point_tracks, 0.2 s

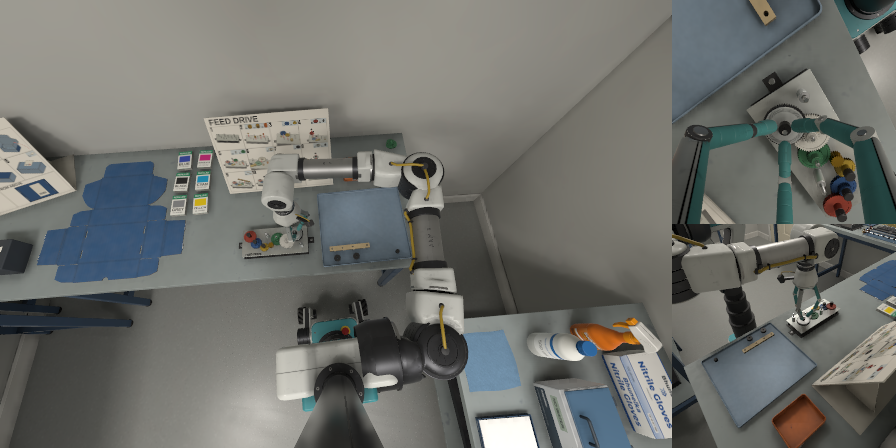R -147 24 960, 0 36 93, -85 49 -19, 19, tips 0 -16 199, 14 8 200, -13 9 200. Base. Camera 1788, 0 -36 -93
0: (287.9, 216.9, 0.848)
1: (298.3, 227.0, 0.964)
2: (288.5, 232.5, 0.956)
3: (0.000, -0.016, 0.199)
4: (0.014, 0.008, 0.200)
5: (-0.013, 0.009, 0.200)
base: (0.000, 0.000, 0.000)

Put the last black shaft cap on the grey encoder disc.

0: (300.7, 216.4, 0.827)
1: (310.3, 226.0, 0.944)
2: (299.1, 233.3, 0.935)
3: (0.000, -0.020, 0.199)
4: (0.017, 0.010, 0.200)
5: (-0.017, 0.010, 0.200)
